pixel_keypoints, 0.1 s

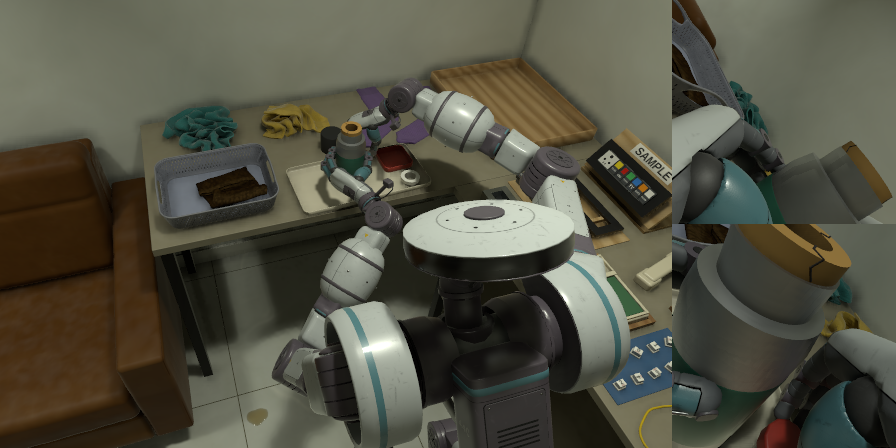R 77 -229 1622, -2 68 74, -94 -26 21, 41, tips 21 27 153, 30 88 155, 5 88 154. L 42 -201 1516, 13 -73 68, 99 12 -5, 78, tips 26 -10 154, 31 -109 155, 6 -108 154. Base. Camera 1890, 2 -68 -73

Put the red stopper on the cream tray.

R525337493534388492513381494t500496500i500505500m500505500 L509440504527402504499397504t500450489i498532496m500518497 B500500500
